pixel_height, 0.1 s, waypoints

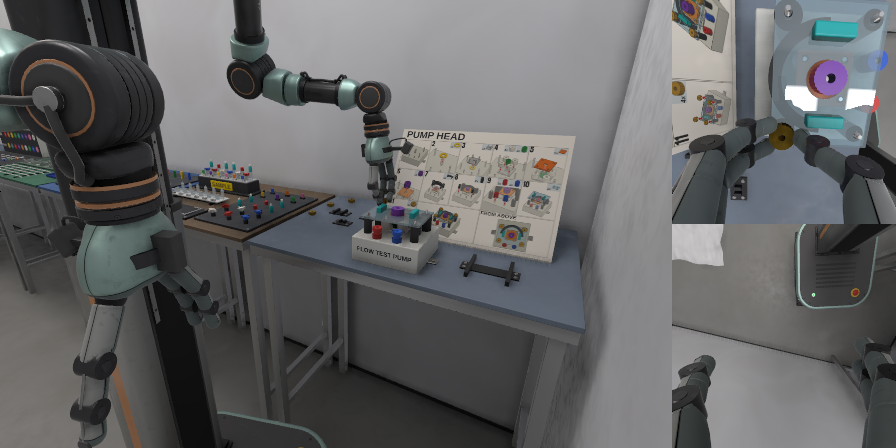R -172 237 270, 0 100 0, 23 0 97, 126, tips 0 -75 146, 12 74 147, -12 74 147. L 111 249 841, 11 99 -7, -51 -1 -86, 14, tips 0 16 145, 12 -14 146, -12 -16 146. Base. Camera 374, -1 35 94, 100 2 0

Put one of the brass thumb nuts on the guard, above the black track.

R158357138 L382196125500499500486t500498499i500502499m500502499 B500500500
